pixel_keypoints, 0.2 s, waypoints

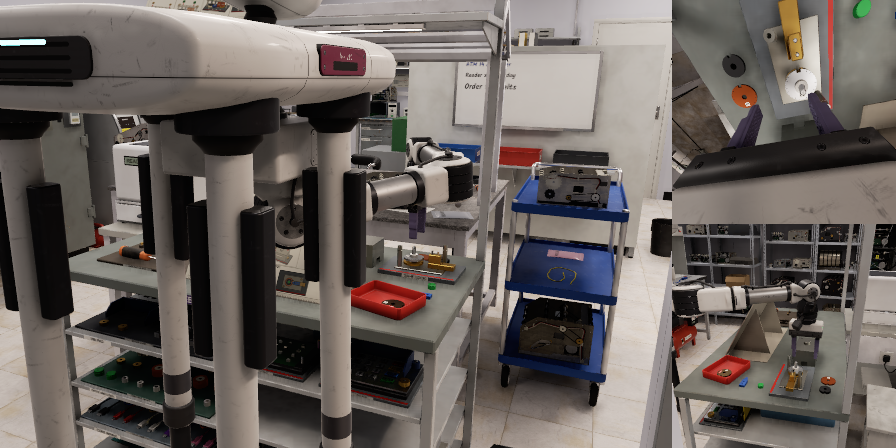R 223 20 1562, 0 97 25, -42 22 -88, 65. Base. Camera 514, 1 -97 -25

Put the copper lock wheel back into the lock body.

R584443530588500531578512528 B500500500
